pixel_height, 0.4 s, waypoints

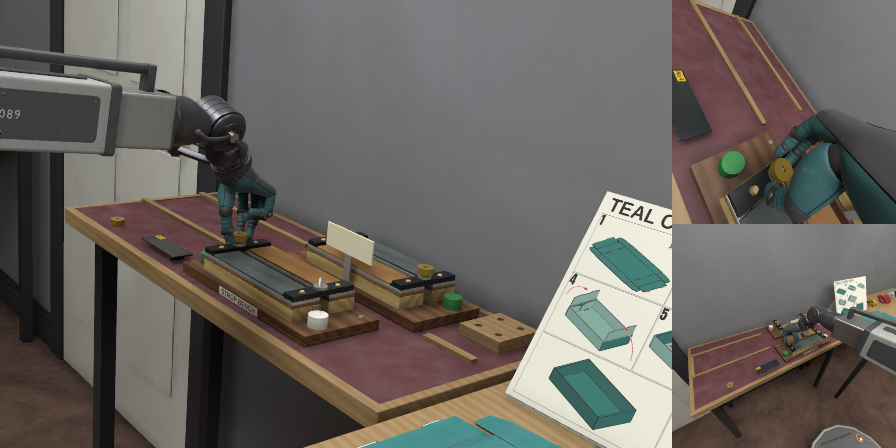R -126 450 1437, -1 100 -2, 41 2 91, 31, tips 15 25 122, 24 71 123, 6 70 123, -9 31 78, -18 31 69. Base. Camera 527, 2 28 96, 100 -9 0

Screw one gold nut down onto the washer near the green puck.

R238233077501396500499t501500500i500499500m500499500r500501500l500501502 B500500500
